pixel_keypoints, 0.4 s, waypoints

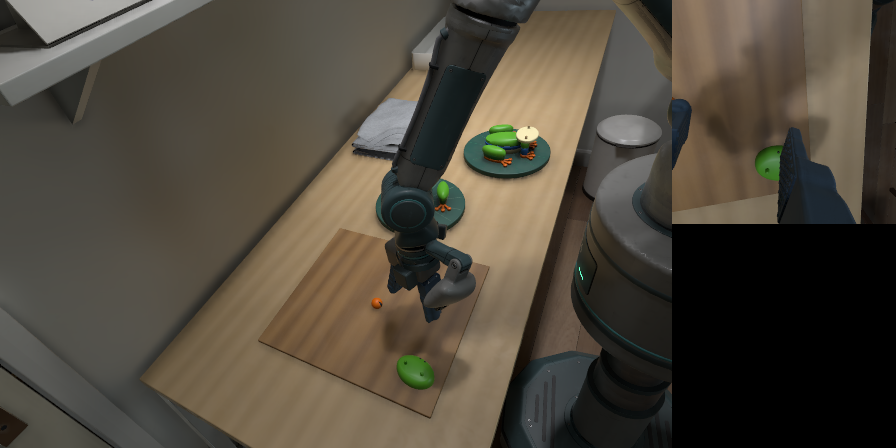R 168 155 759, 27 77 58, 57 36 -74, 77. Base. Camera 748, -18 -73 -66

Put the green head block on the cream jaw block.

R583647435571694440620736443 B500500500
